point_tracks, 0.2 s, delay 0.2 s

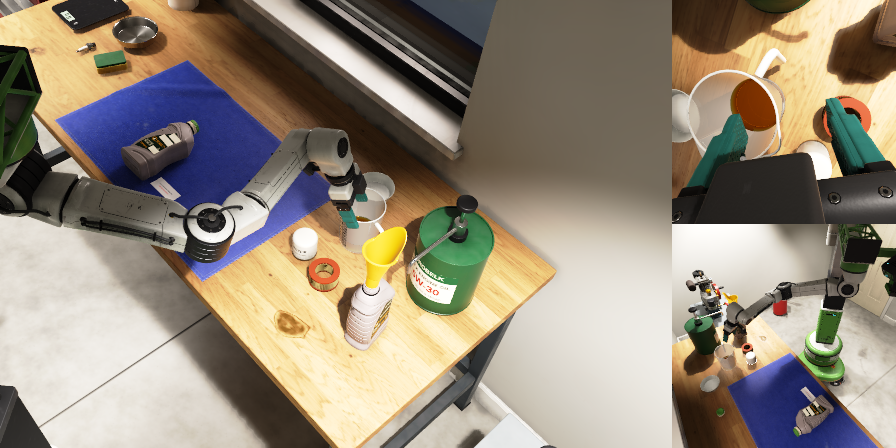R 50 -33 1694, 29 62 73, -27 78 -56, 74. Camera 1496, 7 -63 -78
0: (341.6, 176.5, 1.607)
1: (360.5, 194.8, 1.720)
2: (350.6, 224.6, 1.668)

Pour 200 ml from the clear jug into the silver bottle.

0: (346.9, 172.3, 1.624)
1: (361.9, 190.5, 1.741)
2: (352.0, 219.9, 1.689)
